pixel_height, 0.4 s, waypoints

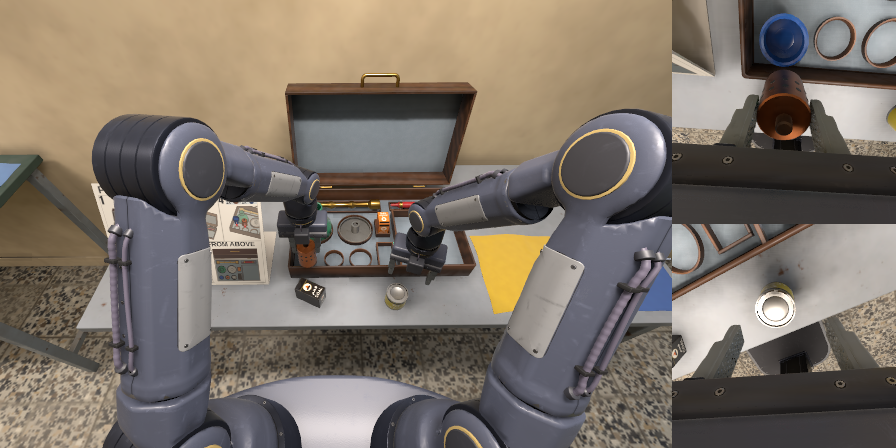R 180 657 363, 0 100 0, 94 0 -33, 80. L -76 645 432, 0 100 0, 100 0 0, 47. Base. Head 0 52. Camera 800, 0 79 62, 100 0 0

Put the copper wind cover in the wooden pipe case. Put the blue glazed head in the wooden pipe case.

R409273143 L329237136500500500497 B500500500
